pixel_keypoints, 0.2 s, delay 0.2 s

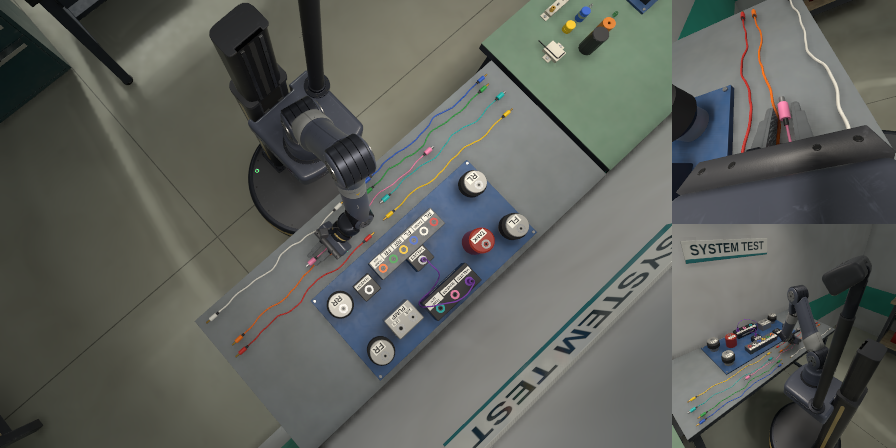R -68 109 1343, -61 62 49, -66 -74 12, 23. Base. Camera 1370, 0 -14 -99

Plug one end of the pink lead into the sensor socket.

R501516509479554509476546507 B500500500
